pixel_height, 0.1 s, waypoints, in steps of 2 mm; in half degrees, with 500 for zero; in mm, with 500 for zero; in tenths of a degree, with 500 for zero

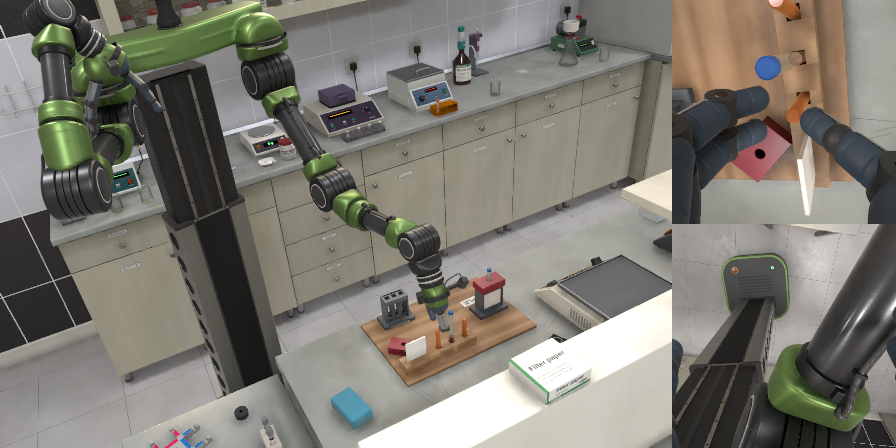R -511 368 1163, 4 100 -5, -79 0 -62, 126, tips 0 -75 146, 12 74 147, -12 74 147. L 133 949 1063, 11 96 27, 18 25 -95, 20, tips 0 19 145, 12 -18 146, -12 -18 146. Base. Camera 1995, -7 51 86, 99 13 0

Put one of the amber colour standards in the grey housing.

R124115814500500500500 L439321521500500500503t500502500i500498500m500498500 B500500500
